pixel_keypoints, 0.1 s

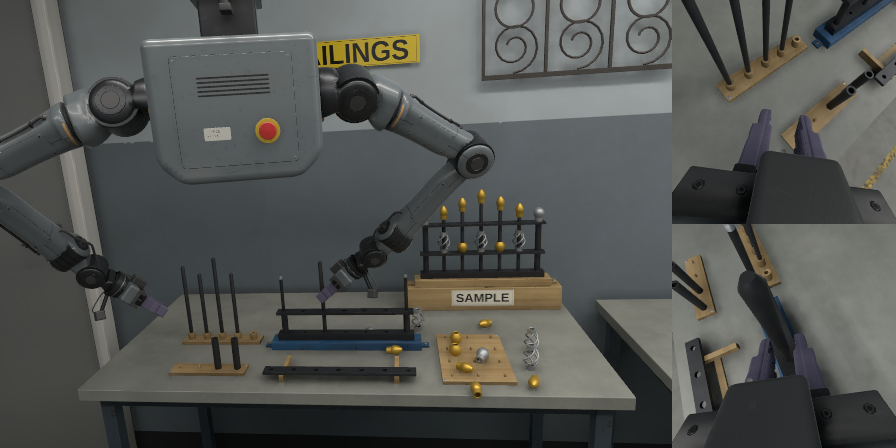R -34 206 1471, -65 62 44, 37 -24 90, 24. L -488 235 1405, 63 55 54, 56 16 -81, 29. Base. Camera 1468, -6 -97 -24

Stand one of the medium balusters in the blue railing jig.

R515568500484609496491599504 B500500500
